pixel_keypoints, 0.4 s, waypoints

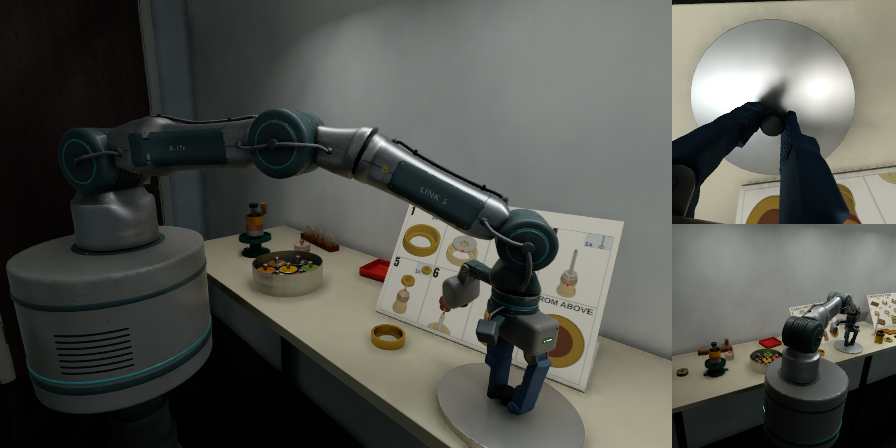R 257 261 572, -2 97 26, -39 -24 89, 27. Base. Camera 420, 1 -97 -25

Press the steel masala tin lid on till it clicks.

R670599491670717496650694487 B500500500
